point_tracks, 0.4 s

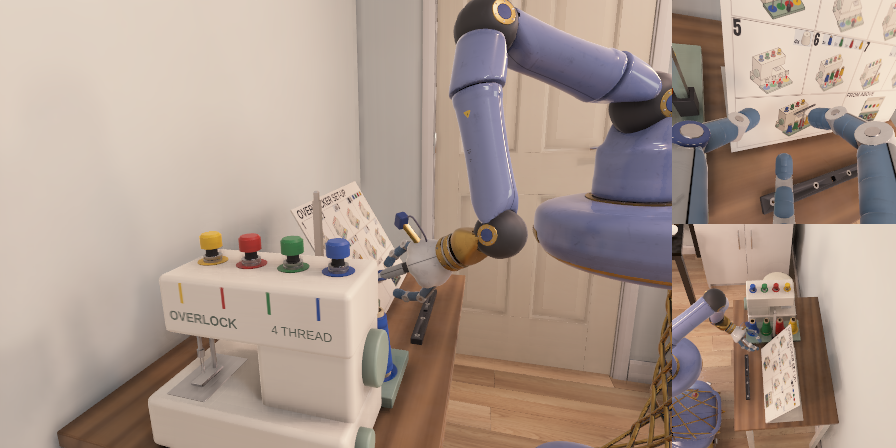R 101 105 797, -56 36 74, 79 -4 62, 52, tips 0 -34 147, 29 17 147, -29 17 146. Base. Camera 414, -4 -97 -23
0: (433.4, 258.9, 0.707)
1: (373.9, 279.5, 0.774)
2: (400.2, 275.1, 0.819)
3: (0.000, -0.034, 0.147)
4: (0.029, 0.017, 0.147)
5: (-0.029, 0.017, 0.146)
base: (0.000, 0.000, 0.000)

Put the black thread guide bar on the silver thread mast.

0: (432.3, 251.2, 0.750)
1: (387.7, 282.7, 0.827)
2: (419.3, 284.7, 0.850)
